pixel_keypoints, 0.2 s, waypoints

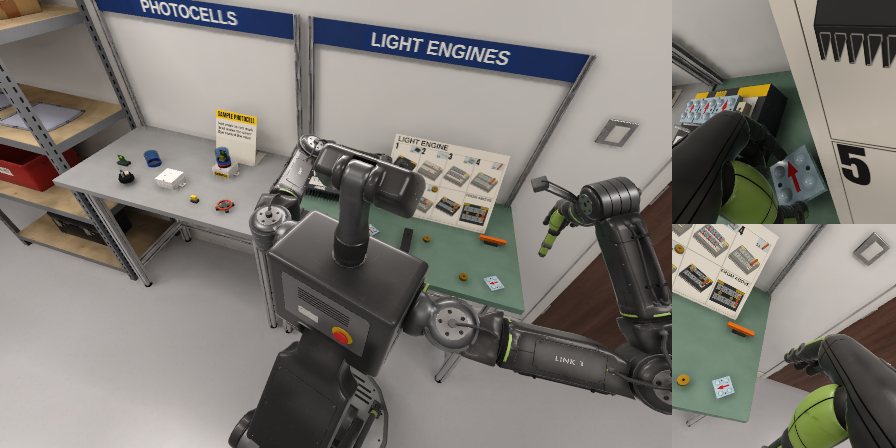R 497 29 753, -6 71 71, 54 -57 62, 96, tips 15 -12 123, 21 106 124, 4 106 125, -13 107 122, -28 104 102. L 124 -135 1334, -5 72 69, 45 64 -63, 29, tips 15 -17 124, 15 -77 125, 6 -44 68, -10 -40 60, -21 -40 54. Base. Camera 870, 5 -71 -70

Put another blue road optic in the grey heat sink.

R738459499705540499711496499 L528399477526439482522433475t501489498i502511499m500500497r500500497l500500498 B500500500
